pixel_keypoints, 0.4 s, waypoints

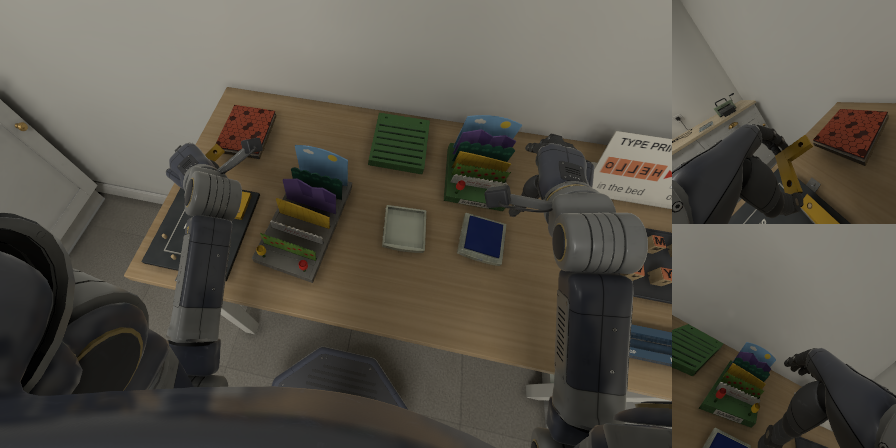R 330 -78 566, 11 7 99, 32 -95 3, 96, tips 15 -12 123, 21 106 124, 4 106 125, -13 107 122, -28 104 102. L -270 -113 692, -7 8 99, 73 69 0, 62, tips 15 -8 124, 24 -86 126, 7 -86 125, -10 -43 56, -22 -41 51. Base. Head 12 62. Camera 657, 0 -47 -88

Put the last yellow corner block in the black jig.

R726406500 L305454455349500449319482455t500487499i499506500m500508499r500500500l501501501 B500500500
